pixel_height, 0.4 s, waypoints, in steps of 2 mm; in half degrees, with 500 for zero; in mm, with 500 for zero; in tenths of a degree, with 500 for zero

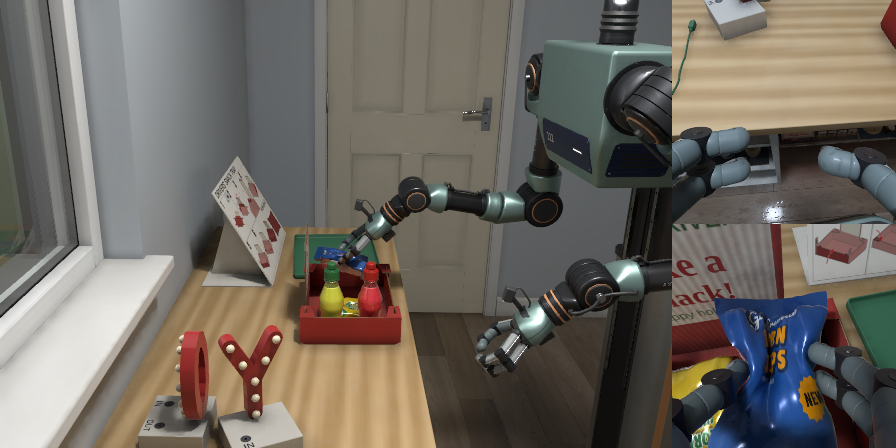R 27 608 1542, -71 70 9, 12 0 99, 44, tips 0 -34 146, 12 26 147, -12 28 147. L 262 607 1035, -75 65 7, 13 4 99, 44, tips 0 31 129, 12 -30 130, -12 -30 131. Base. Camera 1485, 0 32 95, 100 -1 0

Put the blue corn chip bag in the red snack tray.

R342274409500500500497t500502500i500499500m500499500 L477357439500500500501t500500500i500501501m500500500 B500500500
